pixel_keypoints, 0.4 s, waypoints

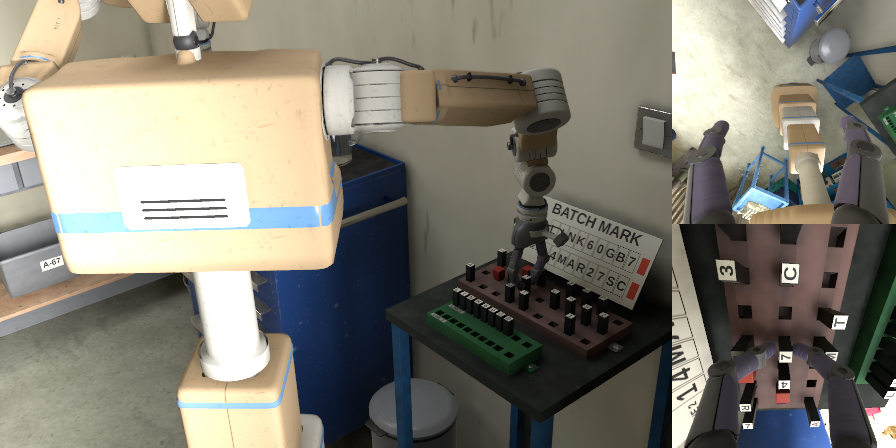R 399 120 1533, 4 91 41, -82 26 -51, 17, tips 0 -17 146, 0 16 146. L -271 -210 1555, 7 90 43, 99 -3 -11, 126, tips 0 75 146, 0 -74 147. Base. Camera 859, -8 -90 -44

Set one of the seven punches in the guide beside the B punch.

R692507500691582497685586503t500510499i500492499 L364268500406349500340354500 B500500500
